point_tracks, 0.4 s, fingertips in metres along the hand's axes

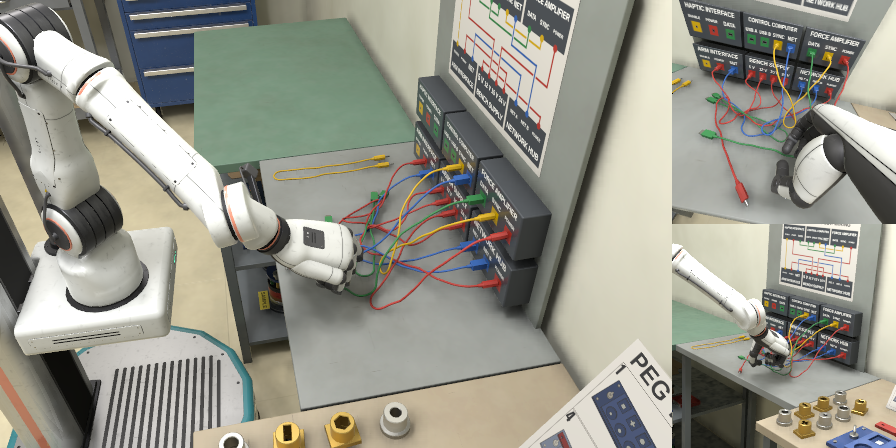R -21 84 1091, 1 47 88, 100 -4 0, 3, tips 24 49 154, 26 85 157, 9 62 106, -14 57 94, -30 56 84. Base. Camera 775, -3 -78 -62
0: (322.1, 238.9, 0.985)
1: (318.1, 267.4, 1.091)
2: (330.3, 266.9, 1.091)
3 thumb: (0.024, 0.049, 0.154)
4 index: (0.026, 0.085, 0.157)
5 middle: (0.009, 0.062, 0.106)
6 ring: (-0.014, 0.057, 0.094)
7 little: (-0.030, 0.056, 0.084)
base: (0.000, 0.000, 0.000)

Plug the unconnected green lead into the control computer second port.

0: (314.3, 195.3, 0.989)
1: (316.0, 227.6, 1.095)
2: (327.9, 228.4, 1.092)
3 thumb: (0.024, 0.048, 0.155)
4 index: (0.026, 0.084, 0.157)
5 middle: (0.009, 0.061, 0.105)
6 ring: (-0.014, 0.058, 0.094)
